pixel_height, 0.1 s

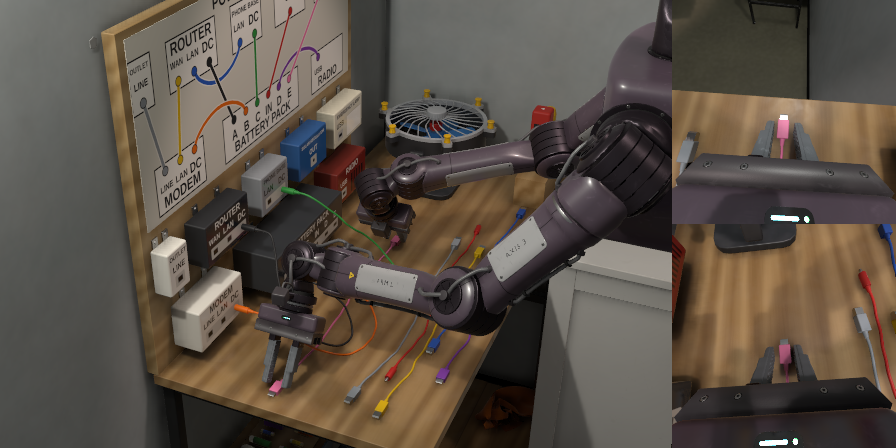R 119 1062 1770, 25 82 52, 90 0 -43, 27. L -110 1062 1290, -24 82 -51, -90 1 43, 27. Base. Camera 1085, 0 50 86, 100 1 0

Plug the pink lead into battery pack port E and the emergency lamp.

R394237016500500500500 L277380015500500500500
